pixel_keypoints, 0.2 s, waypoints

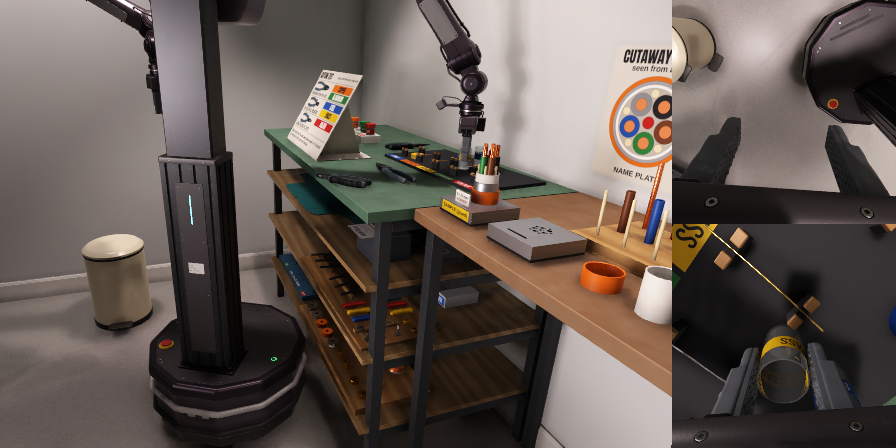R 385 -203 1382, -2 94 35, 35 -32 88, 37. L -586 -385 1585, -2 94 35, 76 24 -61, 66. Base. Camera 1187, 2 -94 -35

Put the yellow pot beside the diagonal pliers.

R632336501626400503628395498 L325276500336333500322329500 B500500500
